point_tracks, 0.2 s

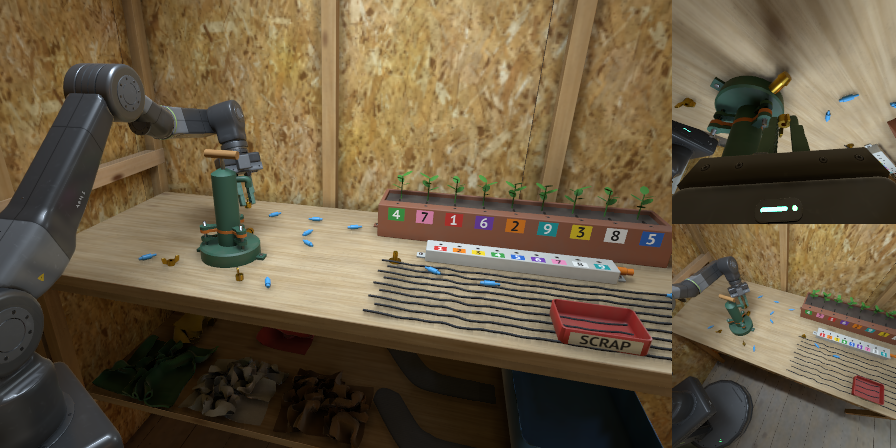R -233 -61 1118, 22 97 3, 83 -21 52, 16. Base. Camera 1341, 0 -93 -38
0: (235.6, 154.9, 1.114)
1: (239.7, 201.0, 1.109)
2: (252.5, 198.6, 1.127)
base: (0.000, 0.000, 0.000)

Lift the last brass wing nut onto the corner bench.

0: (246.8, 163.7, 1.159)
1: (258.2, 206.6, 1.164)
2: (263.9, 204.7, 1.178)
